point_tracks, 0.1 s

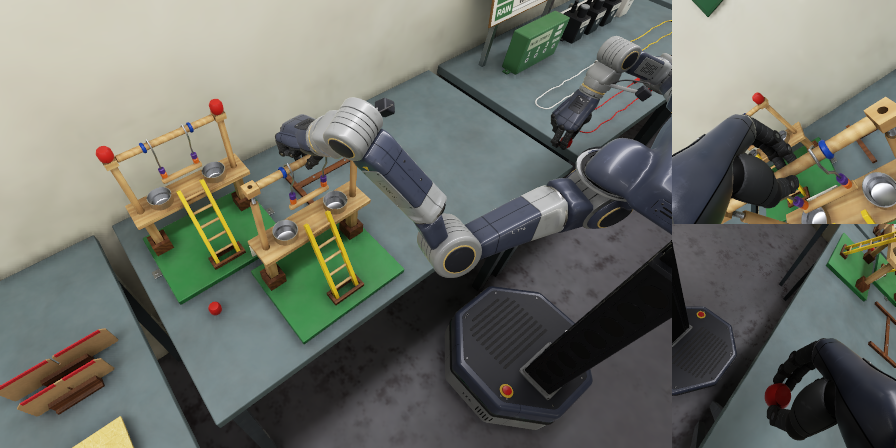R 638 -231 1145, 20 46 87, -78 61 -14, 23, tips 15 26 124, 24 64 125, 6 64 125, -10 43 56, -22 42 51. L -60 -128 809, -12 46 88, 63 72 -29, 11, tips 15 -33 125, 24 -59 126, 6 -60 125, -11 -43 56, -22 -41 51. Base. Camera 951, -1 -59 -81
0: (578.8, 109.2, 1.041)
1: (570.9, 134.8, 1.148)
2: (560.0, 143.9, 1.142)
3: (0.015, 0.026, 0.124)
4: (0.024, 0.064, 0.125)
5: (0.006, 0.064, 0.125)
6: (-0.010, 0.043, 0.056)
7: (-0.022, 0.042, 0.051)
10: (308.1, 115.1, 0.703)
11: (309.0, 163.0, 0.804)
12: (299.4, 152.3, 0.813)
13: (0.015, -0.033, 0.125)
14: (0.024, -0.059, 0.126)
15: (0.006, -0.060, 0.125)
16: (-0.011, -0.043, 0.056)
17: (-0.022, -0.041, 0.051)
base: (0.000, 0.000, 0.000)

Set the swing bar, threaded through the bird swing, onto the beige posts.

0: (578.8, 109.2, 1.041)
1: (569.0, 136.3, 1.147)
2: (561.9, 142.3, 1.143)
3: (0.016, 0.038, 0.121)
4: (0.023, 0.058, 0.123)
5: (0.006, 0.058, 0.122)
6: (-0.010, 0.042, 0.056)
7: (-0.021, 0.042, 0.051)
10: (307.7, 117.0, 0.707)
11: (307.0, 162.5, 0.809)
12: (300.8, 155.6, 0.815)
13: (0.017, -0.048, 0.121)
14: (0.022, -0.051, 0.124)
15: (0.006, -0.054, 0.122)
17: (-0.021, -0.041, 0.052)
